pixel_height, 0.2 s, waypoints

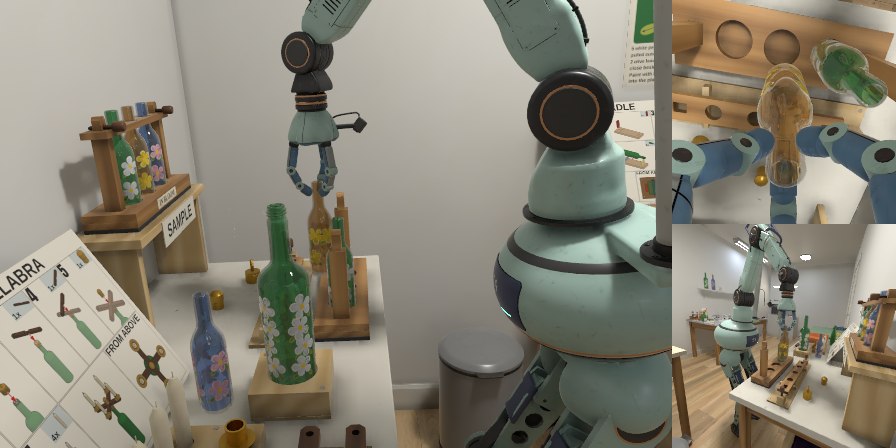R -53 258 1033, -1 100 -1, -38 -1 -93, 17, tips 0 -16 146, 15 9 146, -15 8 146. Base. Camera 507, -2 31 95, 100 6 0

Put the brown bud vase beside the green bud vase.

R332192235500500499485t500514493i481490489m519490489 B500500500
